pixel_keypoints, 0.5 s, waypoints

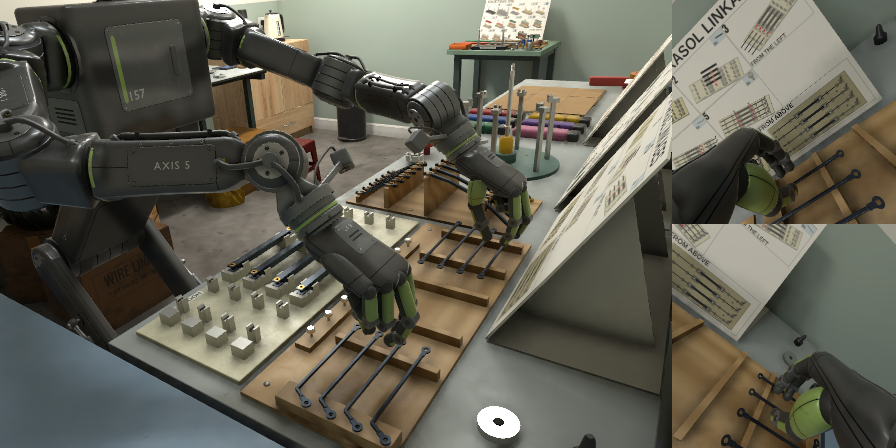R 52 119 588, 11 91 40, 83 13 -54, 17, tips 15 31 125, 24 63 126, 6 62 126, -10 40 66, -22 39 60. L 252 16 798, 12 92 38, -82 -12 55, 14, tips 15 -32 124, 24 -61 125, 6 -61 126, -10 -40 66, -21 -39 59. Base. Camera 420, -6 -90 -43

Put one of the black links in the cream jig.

R553560426546699434580715426t499500500m500500500r500500499l500500500 L659407501647514502671519498t500500500i500499500m500500500r500499500l500500500 B499501500
